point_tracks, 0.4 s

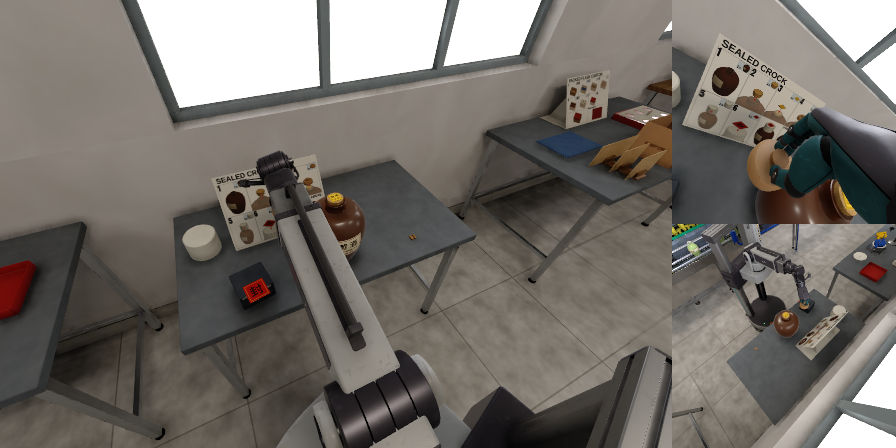R -175 -71 900, 0 72 70, -9 -70 71, 20, tips 15 29 121, 24 64 123, 7 64 122, -8 28 64, -17 31 56. Base. Head -42 45. Camera 885, 0 -71 -70
0: (275.0, 169.5, 0.817)
1: (280.4, 205.2, 0.886)
2: (281.0, 197.2, 0.915)
3: (0.015, 0.029, 0.121)
4: (0.024, 0.064, 0.123)
5: (0.007, 0.064, 0.122)
6: (-0.008, 0.028, 0.064)
7: (-0.017, 0.031, 0.056)
base: (0.000, 0.000, 0.000)
head: (-0.732, 0.783)

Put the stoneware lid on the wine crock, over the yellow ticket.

0: (304.7, 150.7, 0.803)
1: (307.7, 187.0, 0.878)
2: (307.5, 182.1, 0.896)
3: (0.017, 0.046, 0.115)
4: (0.022, 0.055, 0.121)
5: (0.006, 0.056, 0.119)
7: (-0.016, 0.031, 0.057)
